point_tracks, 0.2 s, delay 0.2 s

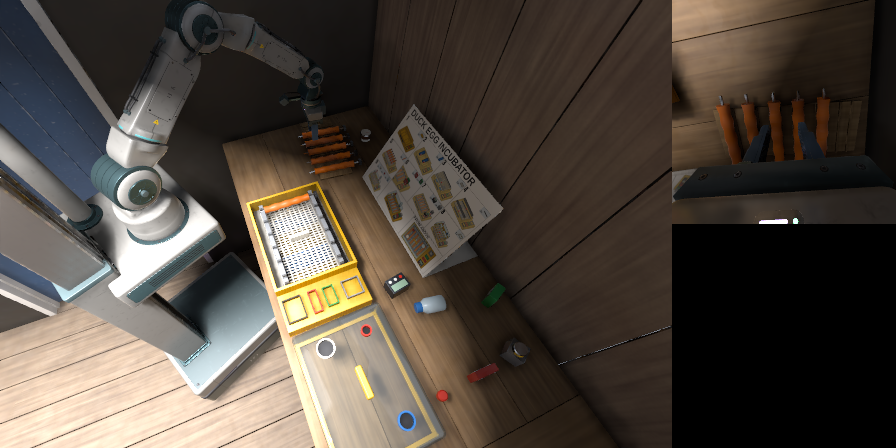R -81 -327 1161, 0 56 83, -30 -79 53, 39. Base. Camera 881, 0 -55 -83
0: (310.2, 102.1, 1.062)
1: (314.4, 136.7, 1.145)
2: (310.1, 126.0, 1.177)
base: (0.000, 0.000, 0.000)

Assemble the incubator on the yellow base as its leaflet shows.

0: (317.7, 93.4, 1.126)
1: (321.0, 126.6, 1.210)
2: (317.1, 116.5, 1.242)
